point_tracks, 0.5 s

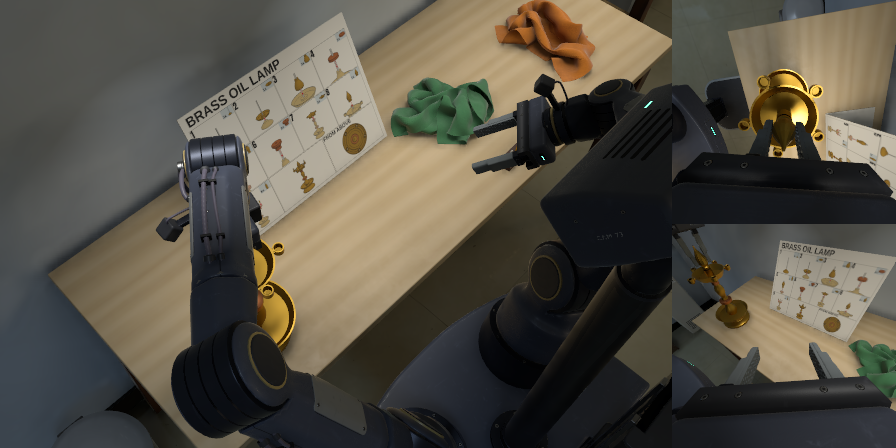R 248 -129 1175, -81 22 54, 14 -83 55, 71. L -154 45 1066, 0 55 83, -52 -72 47, 31. Base. Camera 1199, 0 -55 -84
0: (549.0, 126.9, 1.111)
1: (479.6, 168.5, 1.151)
2: (480.8, 127.8, 1.200)
10: (225.7, 207.8, 0.966)
11: (228.5, 239.9, 1.078)
12: (243.3, 264.0, 1.054)
base: (0.000, 0.000, 0.000)

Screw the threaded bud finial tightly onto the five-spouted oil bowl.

0: (548.9, 126.9, 1.111)
1: (479.5, 168.5, 1.150)
2: (480.7, 127.8, 1.200)
10: (226.6, 208.1, 0.967)
11: (239.5, 246.9, 1.072)
12: (233.4, 257.1, 1.062)
